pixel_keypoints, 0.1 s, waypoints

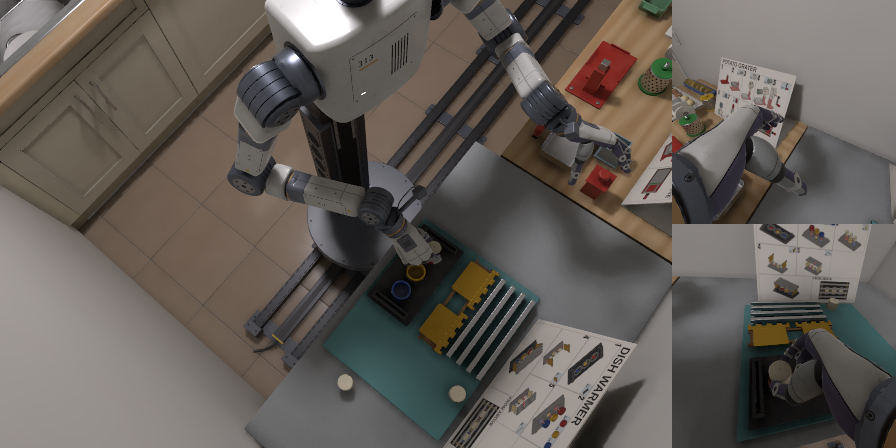R 245 62 1387, 52 10 85, 39 86 -34, 19, tips 15 23 124, 16 70 125, 6 45 62, -10 43 56, -22 41 51. L 588 -112 1224, 27 81 52, -96 24 12, 96, tips 15 12 123, 21 -106 124, 4 -106 125, -13 -107 122, -28 -104 102. Base. Camera 1421, -9 -34 -94

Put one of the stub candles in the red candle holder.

R567540517590533508594545512t501517496i502484496m500500500r500499500l501499500 L759351500734433500787415500 B500500500
